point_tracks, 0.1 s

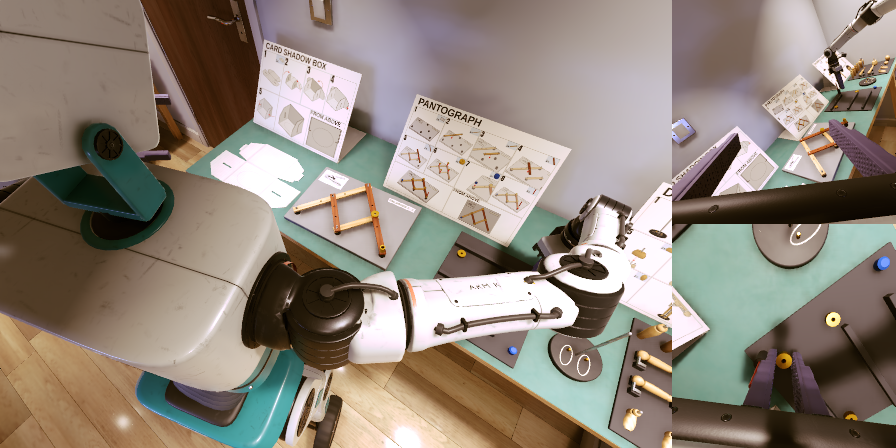R 515 129 816, 5 56 82, -99 15 -4, 22. L -373 -211 700, 97 -7 23, 14 95 -27, 128. Base. Camera 835, -4 -56 -82
0: (564.1, 250.5, 0.717)
1: (546.5, 272.6, 0.816)
2: (530.7, 275.2, 0.815)
10: (100.1, 126.1, 0.673)
11: (162.7, 156.3, 0.680)
12: (163.2, 96.9, 0.720)
base: (0.000, 0.000, 0.000)

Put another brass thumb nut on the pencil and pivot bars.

0: (546.5, 238.9, 0.726)
1: (528.7, 261.6, 0.827)
2: (517.4, 265.8, 0.822)
10: (100.2, 126.2, 0.673)
11: (162.8, 156.3, 0.680)
12: (163.2, 96.9, 0.720)
